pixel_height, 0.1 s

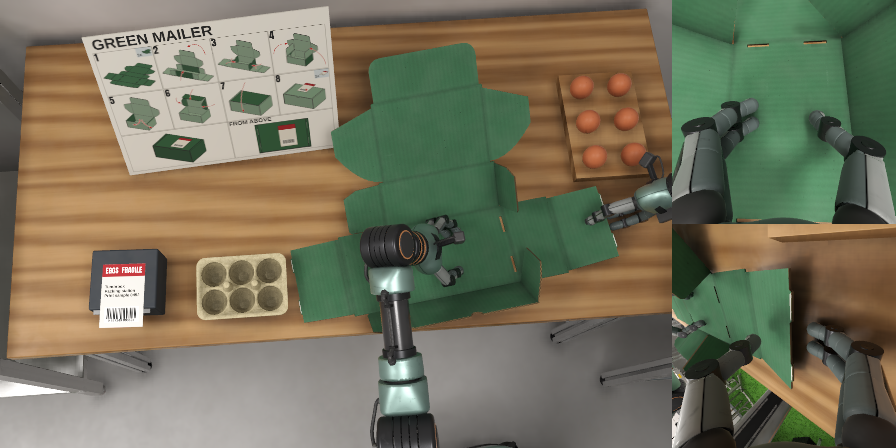R 508 1287 396, -56 82 -12, 80 57 17, 51, tips 0 -35 146, 12 33 147, -12 34 147. L 221 1300 337, 59 79 17, 16 10 -98, 56, tips 0 37 145, 12 -36 147, -12 -36 146. Base. Camera 1322, 0 96 29, 100 0 0

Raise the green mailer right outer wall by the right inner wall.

R599219035500500500502t500498500i500502500m500502500 L452252009502500501503t500502502i500500500m500500500 B500500500
